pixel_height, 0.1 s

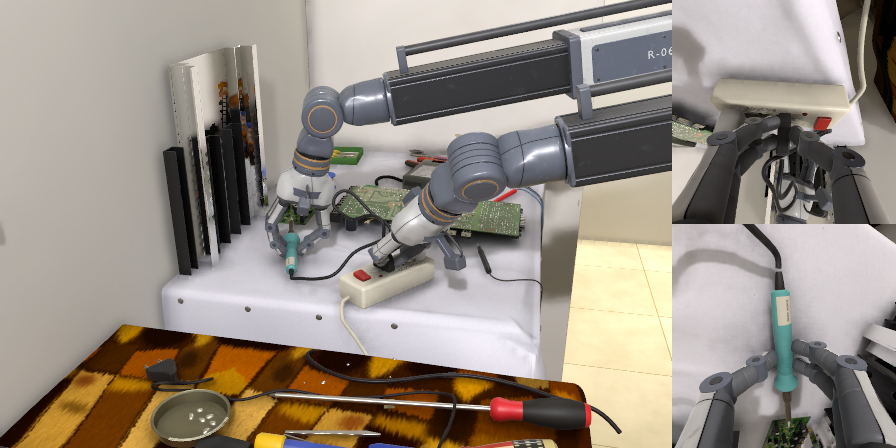R -89 465 1031, -25 96 12, -97 -24 -6, 13, tips 0 -15 144, 12 15 146, -12 16 146. L 65 428 905, -39 73 56, -80 3 -60, 7, tips 0 12 144, 12 -12 146, -12 -12 146. Camera 489, -1 38 92, 100 3 0

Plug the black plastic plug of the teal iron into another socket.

R292245025500500500487t500513494i500490496m500489496 L387260052500500500493t500468479i500528486m500527486
